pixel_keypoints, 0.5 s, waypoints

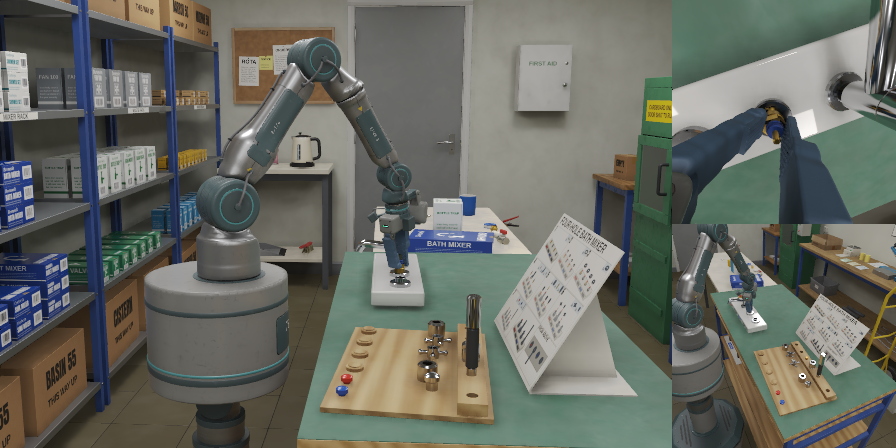R 182 105 1998, 11 95 31, 61 -31 73, 23. Base. Camera 528, 0 -98 -17

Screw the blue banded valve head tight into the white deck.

R560493502563557504570554491 B500500500
